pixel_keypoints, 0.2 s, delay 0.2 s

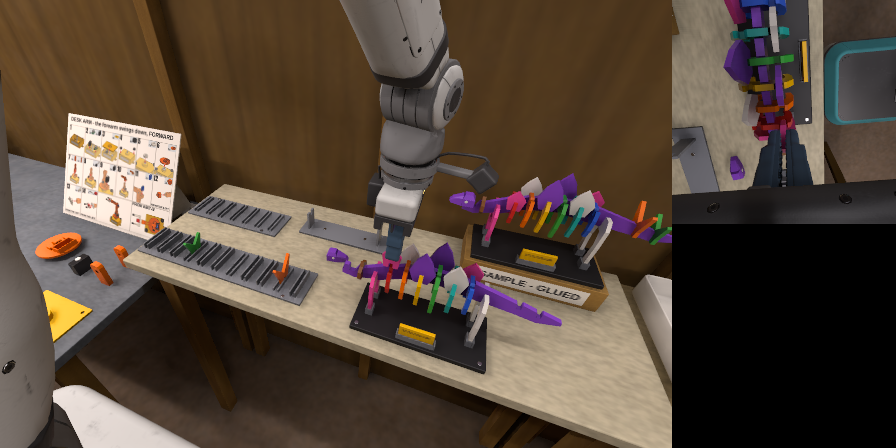R 87 38 472, -2 79 61, -37 56 -74, 4. Base. Camera 471, 1 -79 -61

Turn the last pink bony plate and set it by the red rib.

R569442515558539509555550517 B500500500
